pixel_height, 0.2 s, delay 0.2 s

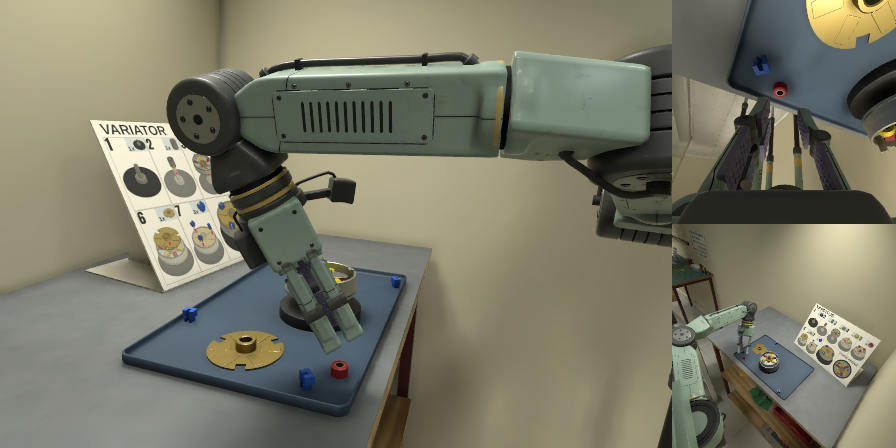R 8 205 433, 47 87 11, -22 -1 97, 31. Base. Camera 273, 1 22 98, 100 -5 0

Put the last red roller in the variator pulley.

R338335053499507498500 B500500500
